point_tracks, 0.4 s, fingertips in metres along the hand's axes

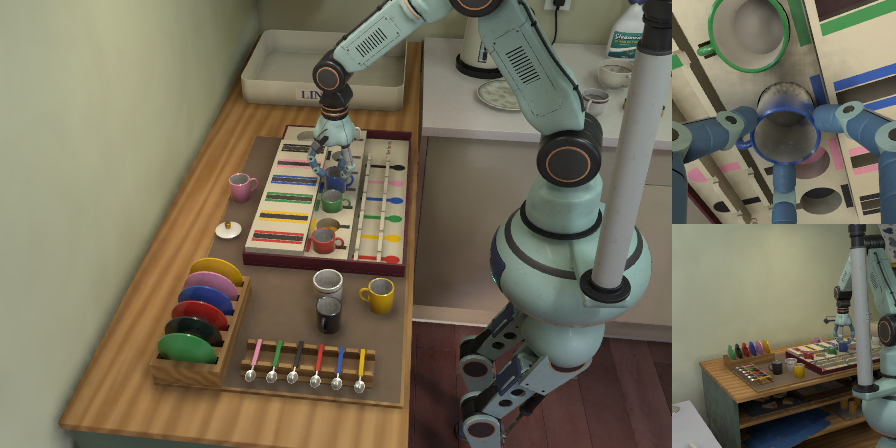R 0 -123 1495, 2 78 63, -56 -51 65, 43, tips 0 -29 146, 27 15 146, -25 15 146. Base. Camera 940, 0 -78 -63
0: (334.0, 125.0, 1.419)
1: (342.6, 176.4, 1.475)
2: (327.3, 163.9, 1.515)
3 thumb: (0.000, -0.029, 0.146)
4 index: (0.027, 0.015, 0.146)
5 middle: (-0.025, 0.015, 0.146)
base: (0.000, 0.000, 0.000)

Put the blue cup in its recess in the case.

0: (334.0, 129.0, 1.426)
1: (340.8, 178.6, 1.486)
2: (329.0, 168.9, 1.517)
3 thumb: (0.000, -0.018, 0.142)
4 index: (0.015, 0.008, 0.141)
5 middle: (-0.012, 0.007, 0.140)
